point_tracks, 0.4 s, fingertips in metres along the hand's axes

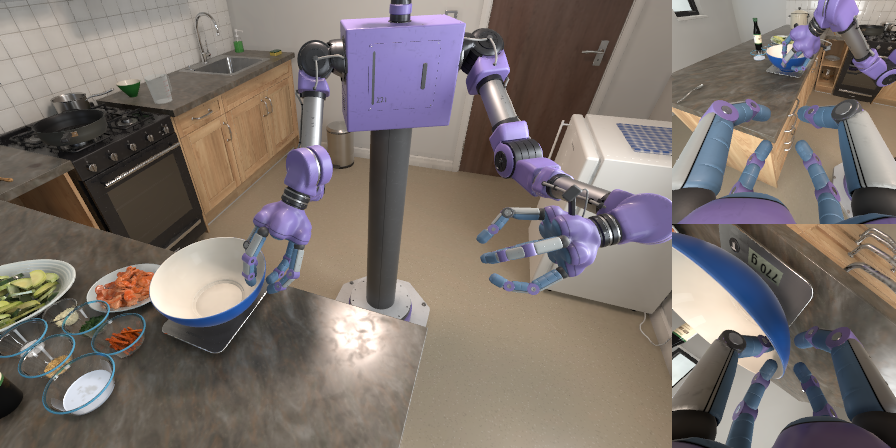R -167 121 782, -41 90 13, 78 42 -47, 43, tips 0 -27 179, 34 0 178, 0 35 179, -27 -1 179. L 310 66 691, -93 28 24, -24 -96 16, 61, tips 0 40 179, 40 1 178, 0 -40 179, -40 0 178. Camera 1579, -4 -79 -61
0: (281.3, 228.6, 0.766)
1: (251.2, 270.2, 0.796)
2: (270.3, 284.0, 0.767)
3 thumb: (0.000, -0.027, 0.179)
4 index: (0.034, 0.000, 0.178)
5 middle: (0.000, 0.035, 0.179)
6 ring: (-0.027, -0.001, 0.179)
10: (557.0, 240.4, 0.662)
11: (484.9, 236.9, 0.698)
12: (497.8, 276.5, 0.685)
13 thumb: (0.000, 0.040, 0.179)
14 index: (0.040, 0.001, 0.178)
15 middle: (0.000, -0.040, 0.179)
16 ring: (-0.040, 0.000, 0.178)

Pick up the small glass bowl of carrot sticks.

0: (282.0, 228.2, 0.766)
1: (252.8, 270.5, 0.795)
2: (269.9, 282.8, 0.768)
3 thumb: (0.000, -0.028, 0.179)
4 index: (0.028, 0.000, 0.178)
5 middle: (0.000, 0.028, 0.179)
6 ring: (-0.028, 0.000, 0.179)
10: (557.1, 240.4, 0.662)
11: (485.0, 236.9, 0.698)
12: (497.8, 276.5, 0.685)
14 index: (0.040, 0.000, 0.178)
15 middle: (-0.001, -0.040, 0.179)
